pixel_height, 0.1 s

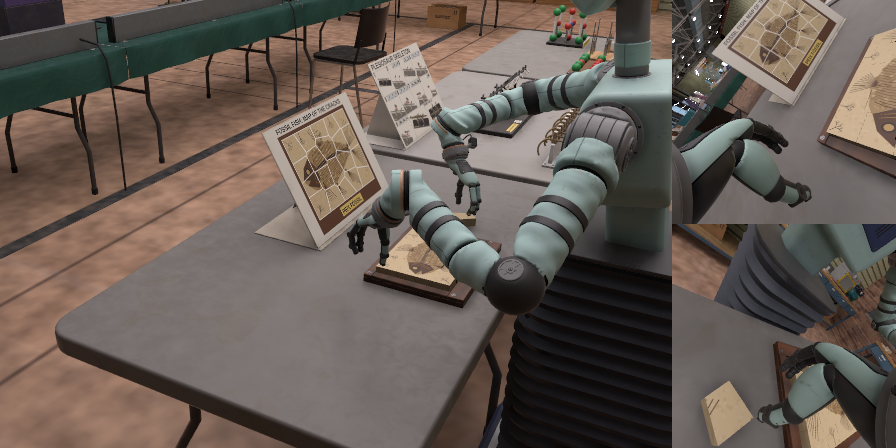R 335 700 1563, -2 100 1, 38 2 -93, 51, tips 13 7 105, 18 71 105, 3 72 106. L 84 670 1244, 0 100 1, 67 0 -74, 55, tips 12 -5 104, 18 -73 106, 3 -73 105. Base. Camera 771, 1 44 90, 100 -2 0

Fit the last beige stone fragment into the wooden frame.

R464203059498521498501t500499500i500500500m500500500 L370253102500500500501t500500500i500501500m500500500 B500500500
